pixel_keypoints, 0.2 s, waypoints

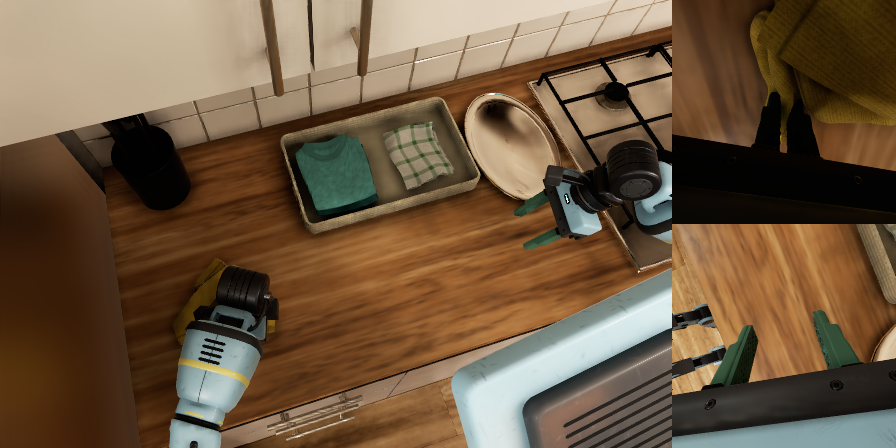R 348 7 950, -50 42 76, -11 -90 42, 57. L -150 196 1033, 0 43 90, -2 -90 43, 8. Base. Camera 1944, 1 -42 -91

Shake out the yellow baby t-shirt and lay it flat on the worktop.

R744459500 L415621504424638502423654505 B500500500
